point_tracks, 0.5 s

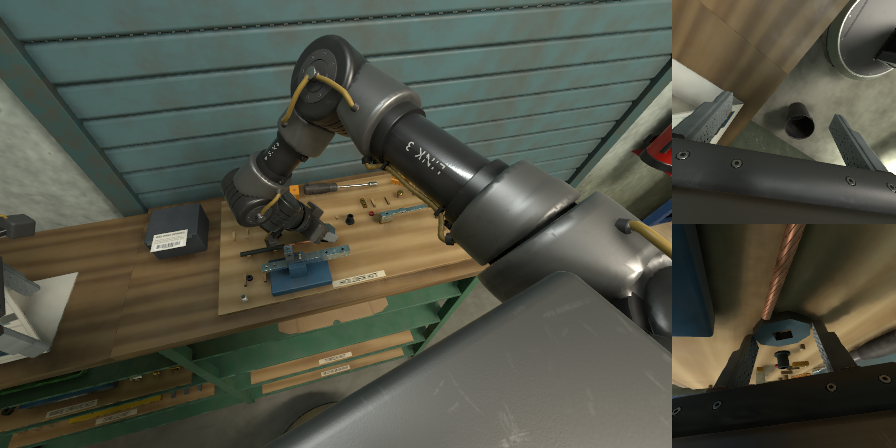R -32 16 732, 43 23 87, -67 -57 48, 62. L -460 138 413, 0 64 77, 64 58 -50, 110. Base. Head -27 50. Camera 595, 0 -64 -76
0: (298.7, 217.9, 0.627)
1: (333.5, 238.1, 0.712)
2: (313.4, 220.3, 0.751)
10: (-58.5, 275.2, 0.321)
11: (33.6, 350.2, 0.380)
12: (25.8, 284.9, 0.445)
base: (0.000, 0.000, 0.000)
head: (-0.469, 0.871)

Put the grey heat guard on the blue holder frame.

0: (298.0, 211.3, 0.610)
1: (331.6, 231.1, 0.699)
2: (315.0, 216.6, 0.731)
10: (-58.4, 275.2, 0.321)
11: (33.7, 350.2, 0.380)
12: (25.8, 284.8, 0.445)
